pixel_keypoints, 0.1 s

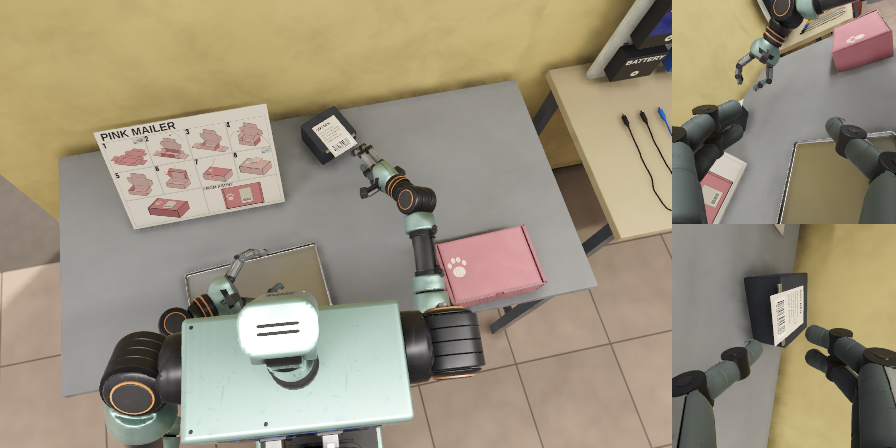R 67 -167 1419, -51 -48 71, -27 -69 -67, 36, tips 0 -27 146, 12 26 147, -12 26 147. L -155 107 1232, 78 -46 42, 42 89 20, 72, tips 0 45 145, 12 -44 147, -12 -44 146. Base. Camera 2185, 1 -38 -93

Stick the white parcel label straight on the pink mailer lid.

R546433536521411528517392530t500504499i500496499m500496499 L387609500442596501422540500t500500500i500500500m500500500 B500500500
